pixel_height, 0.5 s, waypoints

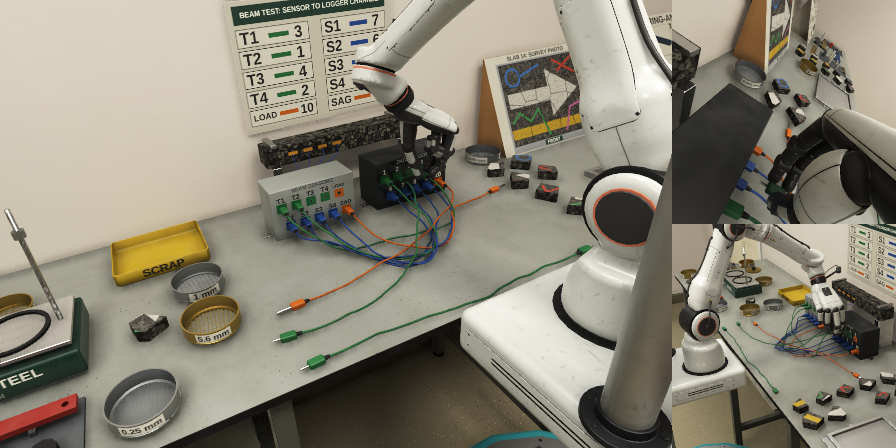R 175 430 1004, -1 100 3, 92 0 38, 9, tips 21 51 177, 34 81 178, 9 82 178, -15 60 80, -31 60 72. Base. Camera 539, -4 49 87, 100 9 0

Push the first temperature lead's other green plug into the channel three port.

R421173095500498501491t504529488i497486495m499487494r500500500l501500500 B500500500
